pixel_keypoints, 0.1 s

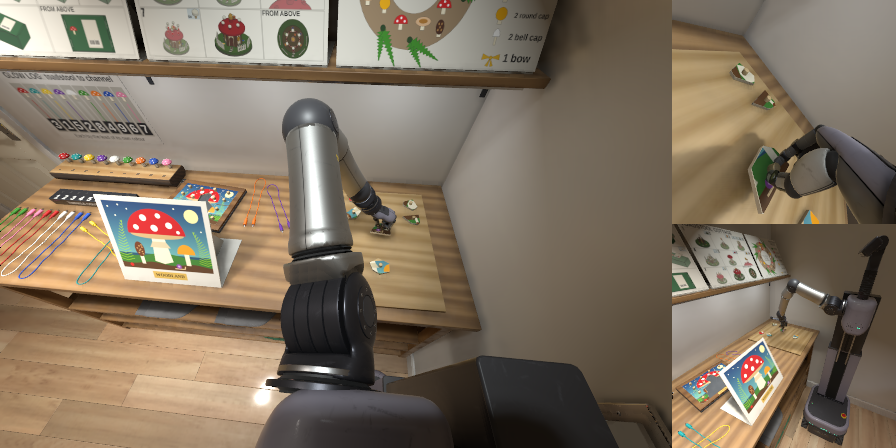R 161 9 775, 0 61 79, 100 7 -5, 2, tips 12 29 104, 13 49 105, 6 38 54, -8 36 48. Base. Head -85 52. Camera 682, 0 -61 -79

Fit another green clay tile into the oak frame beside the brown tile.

R552467500544502499547503500t501507498i501494498m500500500r500500500 B502500500
